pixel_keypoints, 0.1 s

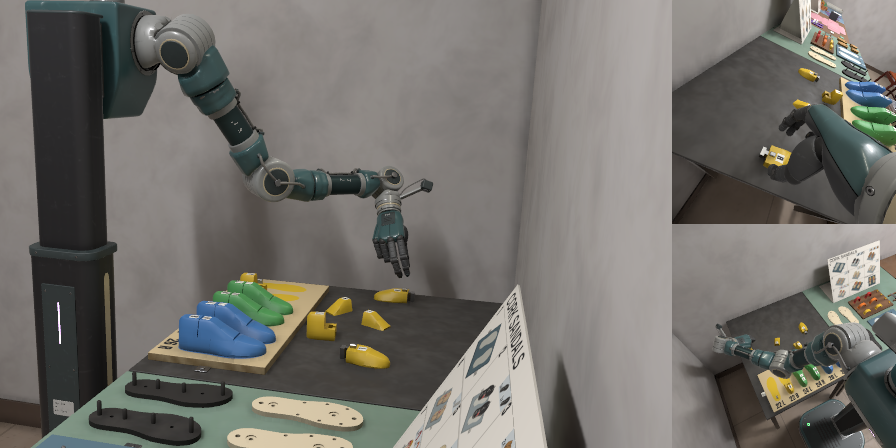R 164 103 1582, 25 96 14, -23 20 -95, 57, tips 15 11 124, 24 82 126, 6 83 125, -10 40 66, -21 39 59. Base. Camera 511, 4 -98 -21

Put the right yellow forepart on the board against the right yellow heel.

R555494501569561499565572503t500500500i500500500m500500500r500500500l500500500 B500500500
